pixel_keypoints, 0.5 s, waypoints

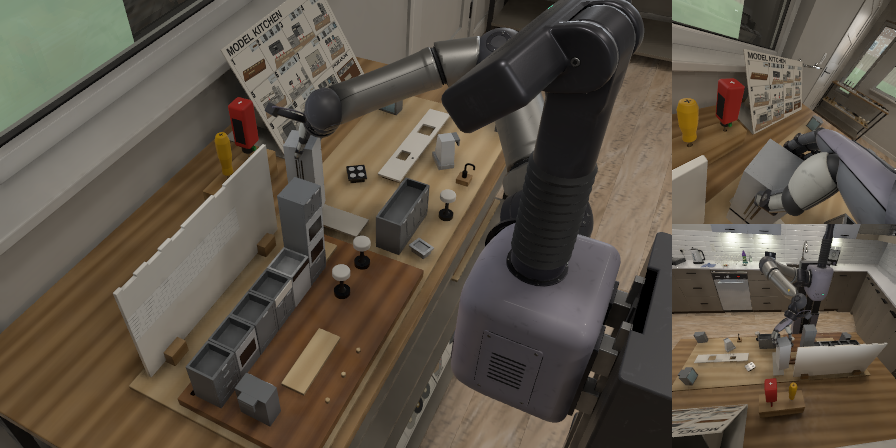R -65 -158 1282, -35 60 72, 26 -68 69, 49, tips 13 8 105, 17 69 105, 3 69 105, -11 70 102. Base. Camera 993, -4 -72 -69

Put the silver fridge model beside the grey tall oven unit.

R490318483475412470465388462t501524496i500487498m500492498r500497501 B500501500
